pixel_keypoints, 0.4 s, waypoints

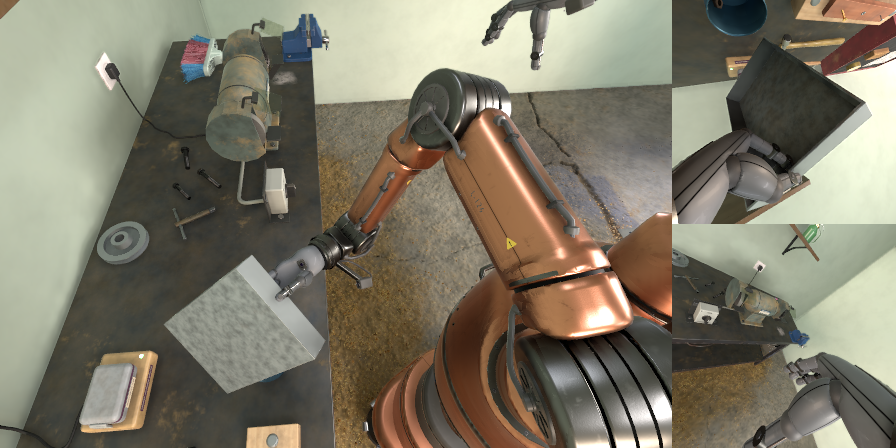R 298 -295 575, 2 57 82, -58 -67 47, 81, tips 13 -10 103, 18 89 104, 3 90 105, -11 90 102. L -91 111 516, -24 23 -94, 85 -41 -32, 0, tips 14 -33 104, 18 -42 104, 3 -46 103, -10 -46 98. Camera 814, -1 -56 -82

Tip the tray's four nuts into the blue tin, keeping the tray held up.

R708128500 L466566501446603500436609499t511462473i498516492m502516490r500501500
